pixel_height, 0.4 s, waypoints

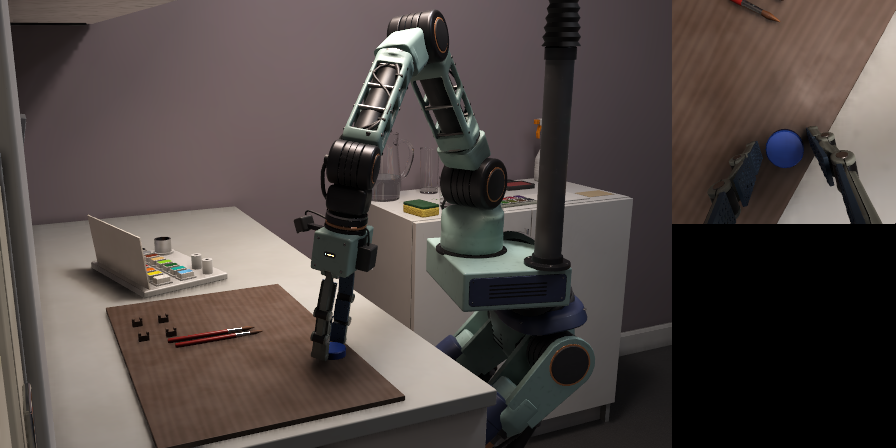R -12 447 1074, -13 99 5, 40 1 91, 58. Base. Camera 482, 0 24 97, 100 1 0

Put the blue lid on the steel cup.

R329337034500499500474
